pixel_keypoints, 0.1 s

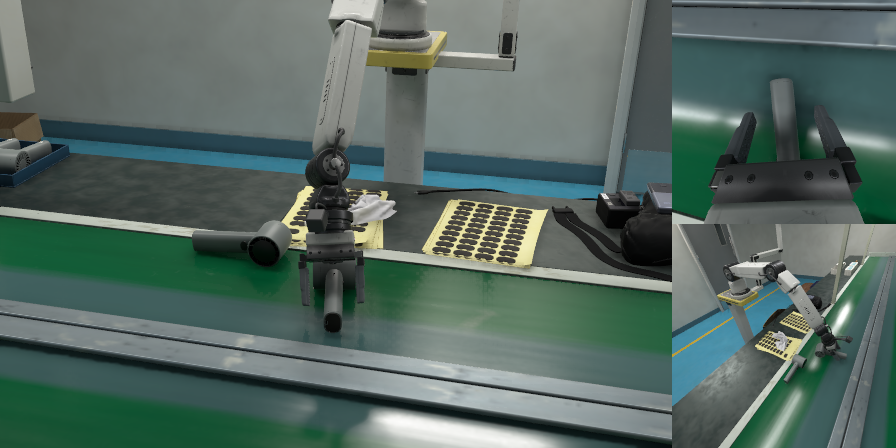R -4 105 1128, 5 98 -18, -100 5 4, 68. Camera 586, 0 -91 -41

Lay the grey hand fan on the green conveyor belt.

R492440493
